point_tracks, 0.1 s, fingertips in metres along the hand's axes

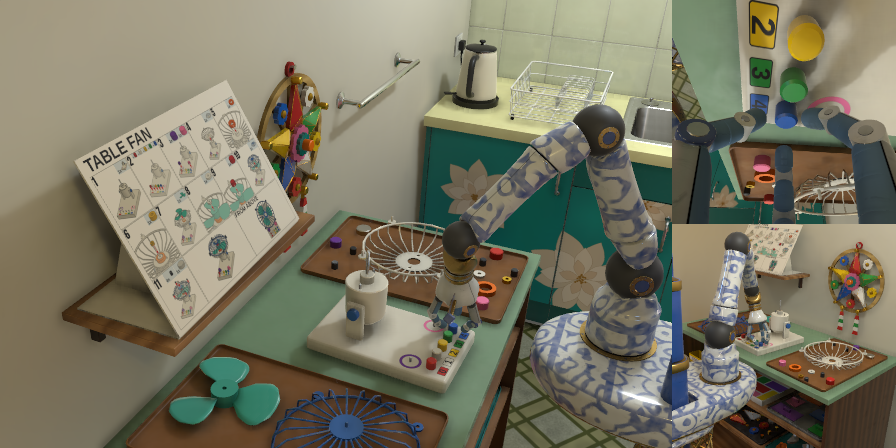R 260 210 1612, 7 71 70, -67 -49 56, 37, tips 0 -26 147, 23 13 147, -23 13 147. Base. Camera 1007, 2 -88 -47
0: (456.8, 283.2, 1.528)
1: (464.2, 326.5, 1.596)
2: (444.3, 311.8, 1.628)
3 thumb: (0.000, -0.026, 0.147)
4 index: (0.023, 0.013, 0.147)
5 middle: (-0.023, 0.013, 0.147)
base: (0.000, 0.000, 0.000)

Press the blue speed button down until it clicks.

0: (457.1, 280.8, 1.525)
1: (464.5, 324.2, 1.593)
2: (444.6, 309.7, 1.624)
3 thumb: (0.000, -0.027, 0.147)
